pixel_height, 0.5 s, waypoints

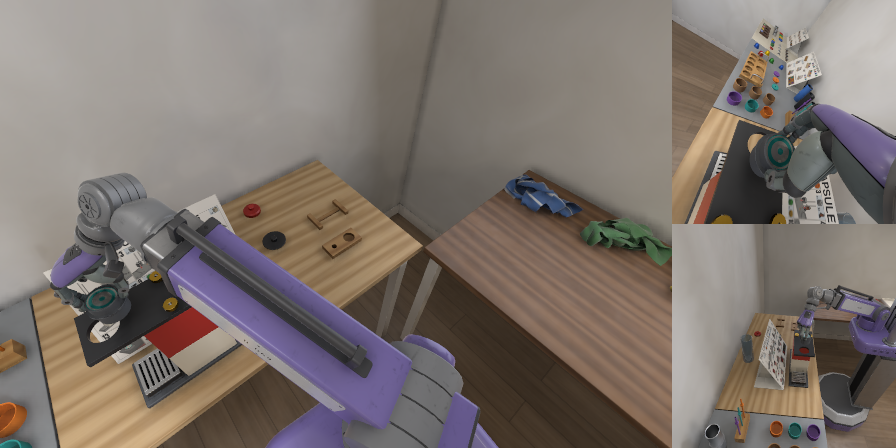R -424 527 287, -1 100 0, -95 -1 -31, 49, tips 16 15 122, 24 80 123, 6 79 123, -8 28 65, -17 31 57. Base. Camera 894, 0 75 66, 100 0 0

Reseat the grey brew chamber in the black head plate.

R118291357500500500485t500527493i499488499m499481495r500500498l500500501 B500500500
